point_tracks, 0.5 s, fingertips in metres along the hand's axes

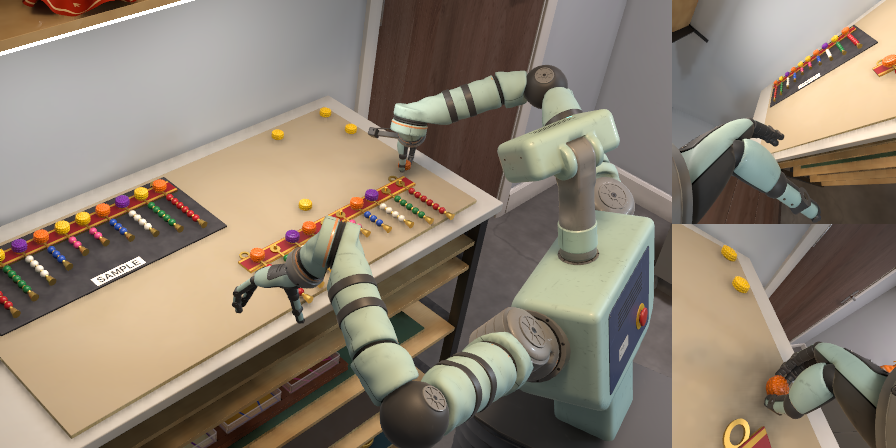R 159 -141 2177, -9 79 61, 28 -57 77, 23, tips 13 22 104, 18 58 105, 3 57 106. L -106 141 1516, -9 79 61, 97 22 -14, 81, tips 13 10 103, 18 -89 104, 3 -90 105. Base. Camera 1227, 9 -79 -61
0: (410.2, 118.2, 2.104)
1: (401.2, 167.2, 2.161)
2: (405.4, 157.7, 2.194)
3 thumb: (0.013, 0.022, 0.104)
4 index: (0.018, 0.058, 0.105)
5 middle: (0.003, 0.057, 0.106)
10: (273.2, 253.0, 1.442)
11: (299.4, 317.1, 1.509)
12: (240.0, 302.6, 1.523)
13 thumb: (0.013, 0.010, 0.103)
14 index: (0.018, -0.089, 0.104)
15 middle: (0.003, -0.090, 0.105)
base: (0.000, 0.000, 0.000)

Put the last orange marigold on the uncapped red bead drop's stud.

0: (411.0, 110.1, 2.055)
1: (402.5, 158.7, 2.118)
2: (405.3, 152.5, 2.139)
3 thumb: (0.014, 0.032, 0.102)
4 index: (0.018, 0.050, 0.103)
5 middle: (0.003, 0.052, 0.103)
10: (273.4, 252.9, 1.442)
11: (299.5, 317.0, 1.509)
12: (240.1, 302.5, 1.523)
